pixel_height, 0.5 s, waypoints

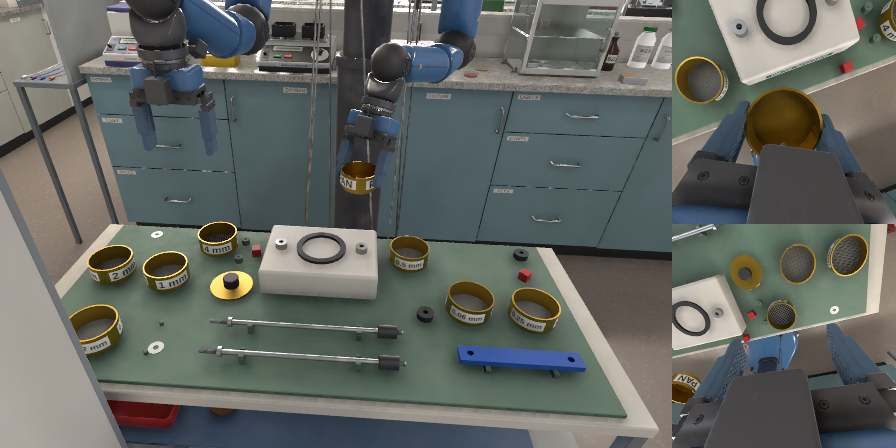R -249 287 660, 0 100 0, -99 0 12, 94. L 57 401 780, -23 91 -35, -83 0 55, 76. Base. Camera 547, 1 56 83, 100 -2 0

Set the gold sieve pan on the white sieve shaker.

R179143260 L358175146500500500490 B578471500
